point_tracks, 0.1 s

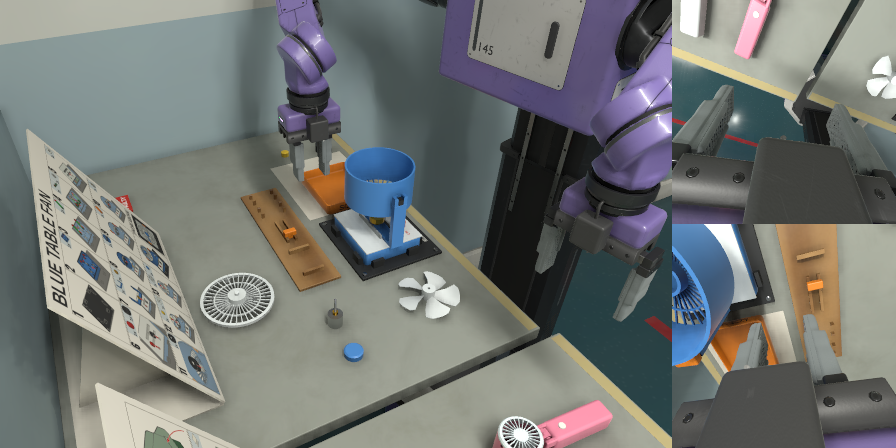R -44 -98 974, 1 79 62, -91 26 -32, 38. L 298 71 662, 0 79 61, -63 -47 61, 94. Base. Camera 668, 0 -79 -61
0: (307.8, 105.7, 0.900)
1: (325.4, 164.3, 0.983)
2: (295.2, 171.7, 0.965)
10: (613.7, 200.4, 0.589)
11: (542.0, 257.6, 0.697)
12: (628.4, 308.6, 0.627)
base: (0.000, 0.000, 0.000)

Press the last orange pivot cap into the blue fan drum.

0: (293.7, 138.6, 0.921)
1: (311.5, 193.4, 1.004)
2: (281.7, 201.0, 0.985)
10: (613.3, 201.0, 0.589)
11: (541.7, 258.1, 0.697)
12: (628.1, 309.2, 0.627)
